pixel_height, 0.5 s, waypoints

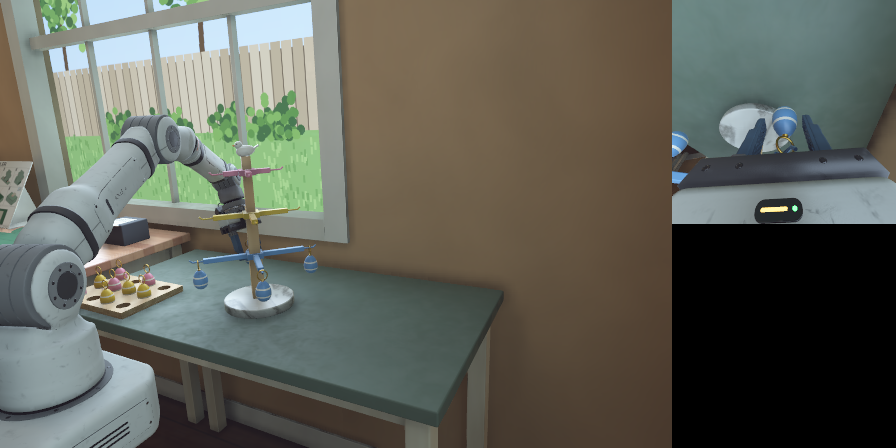R -263 390 1279, 26 94 -22, 64 0 77, 52. Camera 487, -1 24 97, 100 5 0

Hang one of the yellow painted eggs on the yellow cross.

R238229163500491500500
